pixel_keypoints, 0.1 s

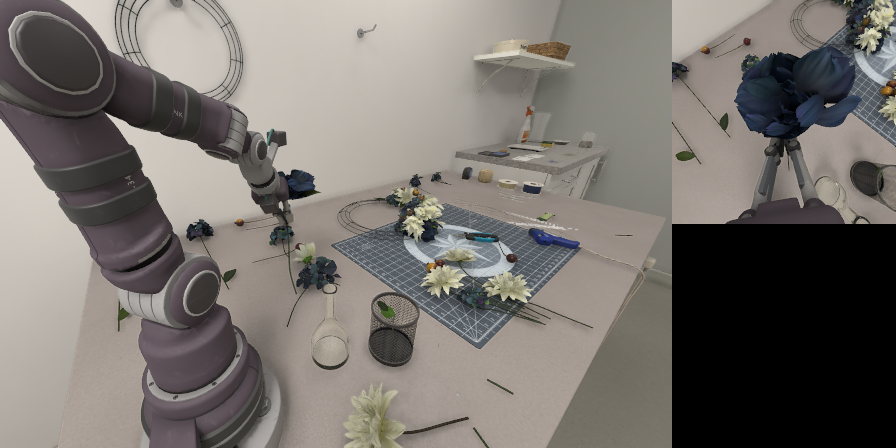R -98 -15 499, 8 42 90, 99 -15 -2, 2. Camera 419, 0 -90 -43

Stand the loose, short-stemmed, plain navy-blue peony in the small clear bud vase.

R436419382453465426462462425
